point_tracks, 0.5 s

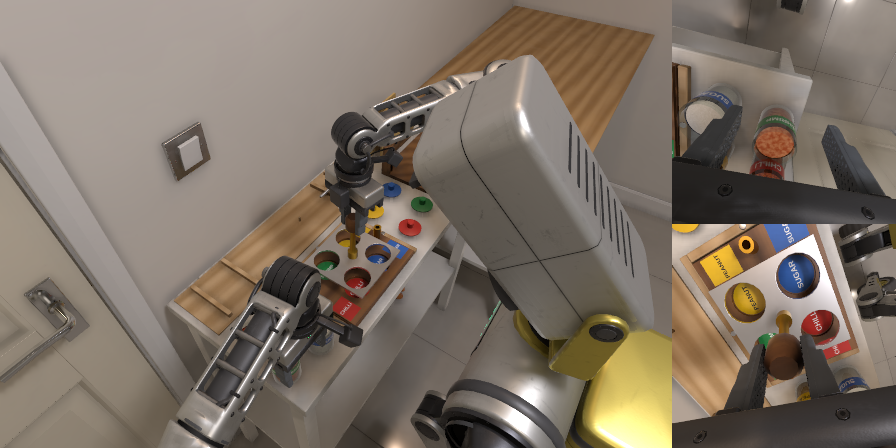R 34 -2 856, 2 69 73, 65 54 -53, 31. L -54 221 705, 1 69 73, -59 59 -55, 76. Base. Camera 777, -2 -69 -72
0: (352.7, 175.9, 0.769)
1: (343.7, 215.3, 0.869)
2: (360.9, 229.0, 0.843)
10: (296.5, 319.3, 0.618)
11: (283.4, 381.0, 0.678)
12: (320.0, 336.1, 0.731)
base: (0.000, 0.000, 0.000)

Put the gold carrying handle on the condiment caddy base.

0: (352.8, 176.7, 0.770)
1: (341.8, 214.4, 0.874)
2: (363.0, 231.4, 0.841)
10: (296.2, 319.2, 0.618)
11: (283.1, 380.8, 0.678)
12: (319.8, 336.0, 0.731)
